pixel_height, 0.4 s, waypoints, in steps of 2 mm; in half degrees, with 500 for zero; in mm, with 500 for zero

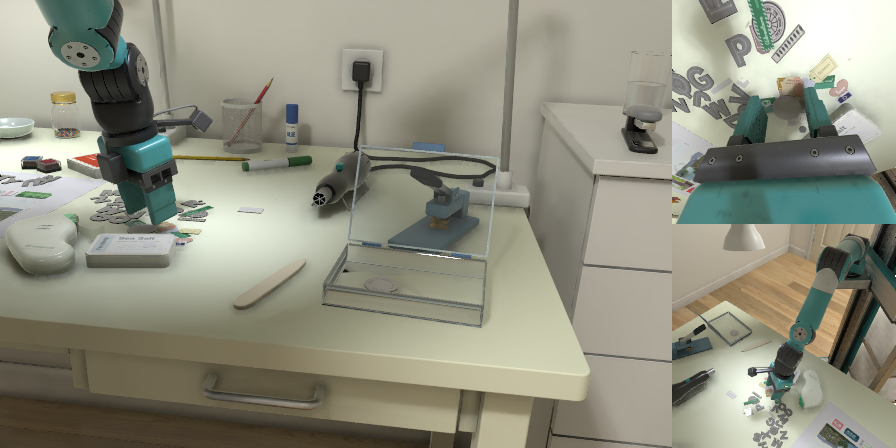R -245 304 852, 13 98 16, 76 0 -65, 48. Camera 1076, 1 35 94, 100 -3 0

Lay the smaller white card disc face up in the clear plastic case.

R151217377500500500500
